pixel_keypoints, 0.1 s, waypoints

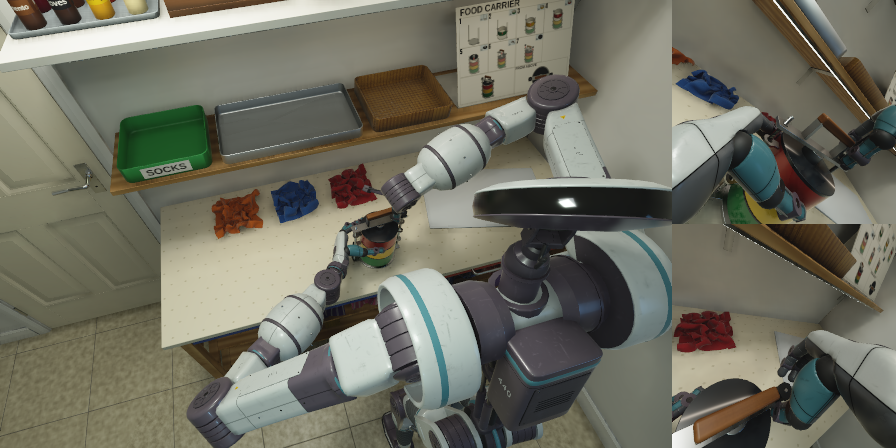R 216 -45 1273, 3 58 81, 49 -72 50, 45, tips 21 25 153, 34 89 154, 9 92 154. L 115 43 1315, 86 -23 45, 46 72 -52, 110, tips 22 5 154, 30 -127 154, 6 -125 155. Base. Camera 2036, -2 -58 -81

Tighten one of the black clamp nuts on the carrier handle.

R569442500561488502567470498t500501500i500501500m500498500 L503531500542537503525499497t501484502i500507503m500504500 B500500500
